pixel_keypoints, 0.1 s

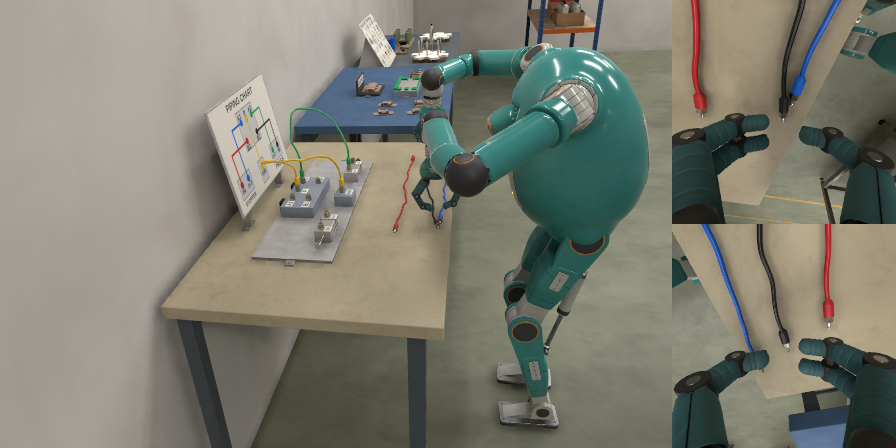R 339 -284 1924, 11 80 59, -92 -15 37, 28, tips 0 -23 129, 12 22 130, -12 22 130. L 278 -39 1503, 7 96 27, 100 -8 0, 29, tips 0 24 129, 12 -22 130, -12 -22 131. Base. Camera 1604, -8 -88 -48

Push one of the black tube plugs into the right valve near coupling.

R597334502605380505589379503t500500500i500500500m500500500 L599413500606476500592478500t500501500i500500500m500500500
